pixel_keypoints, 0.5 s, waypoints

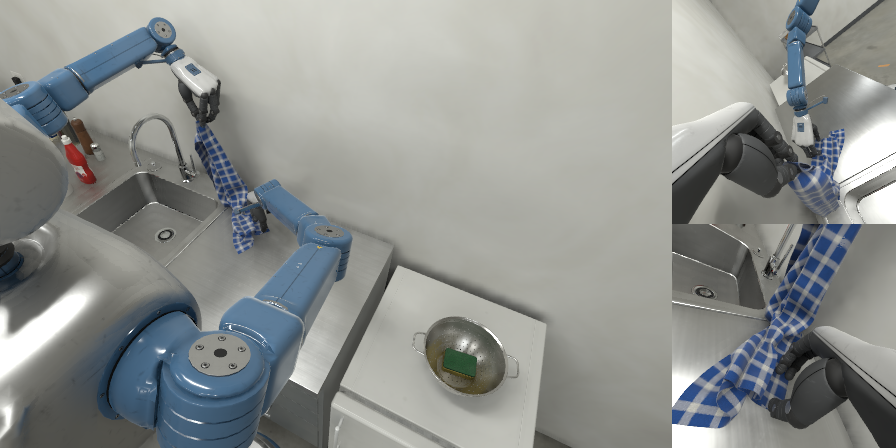R -295 -6 1475, -3 69 73, -41 -67 62, 44, tips 21 33 177, 34 99 178, 9 99 178, -14 57 94, -31 55 85. L -447 -352 1277, -3 70 72, -90 -34 29, 0, tips 23 -50 175, 34 -66 177, 8 -63 174, -14 -61 79, -31 -60 72. Camera 1149, 3 -69 -72

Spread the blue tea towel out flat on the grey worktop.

R421465506426502510423492501t501501500i500489500m500490500r500499499l501500499 L361294502366343502371346502t502474490i495513494m499509494r500500500l501501500
